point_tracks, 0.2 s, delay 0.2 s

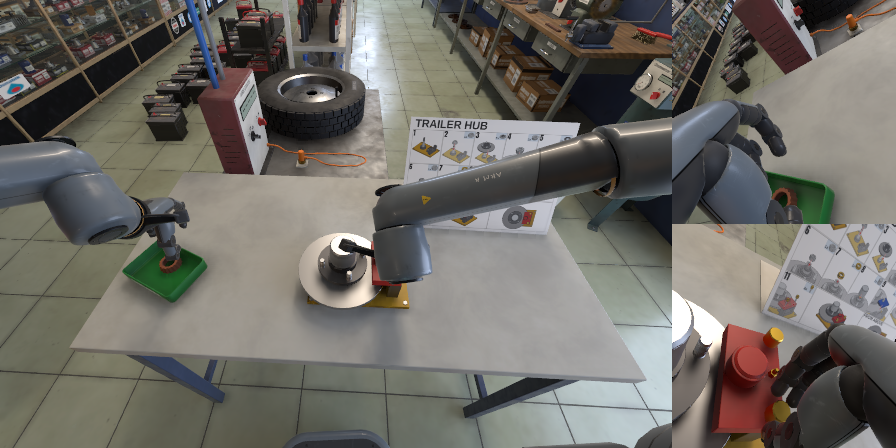R 129 101 594, -1 67 74, 52 -63 58, 23, tips 17 27 123, 25 66 125, 6 67 125, -13 40 66. L -320 31 566, 0 65 76, 29 73 -62, 29, tips 18 -16 108, 27 -78 109, 6 -44 75, -13 -40 66. Head -2 49. Camera 1483, 0 -66 -75
0: (406.9, 234.4, 0.505)
1: (391.5, 277.8, 0.582)
2: (399.4, 263.1, 0.607)
3: (0.017, 0.027, 0.123)
4: (0.025, 0.066, 0.125)
5: (0.006, 0.067, 0.125)
6: (-0.013, 0.040, 0.066)
10: (147.9, 195.4, 0.475)
11: (177.1, 247.6, 0.551)
12: (178.5, 229.4, 0.582)
13: (0.018, -0.016, 0.108)
14: (0.027, -0.078, 0.109)
15: (0.006, -0.044, 0.075)
16: (-0.013, -0.040, 0.066)
head: (-0.037, 0.851)

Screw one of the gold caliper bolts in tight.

0: (407.5, 236.0, 0.507)
1: (400.5, 280.1, 0.582)
2: (392.0, 263.6, 0.609)
5: (0.006, 0.066, 0.125)
10: (148.1, 195.3, 0.475)
11: (177.2, 247.6, 0.551)
12: (178.6, 229.3, 0.581)
13: (0.018, -0.015, 0.108)
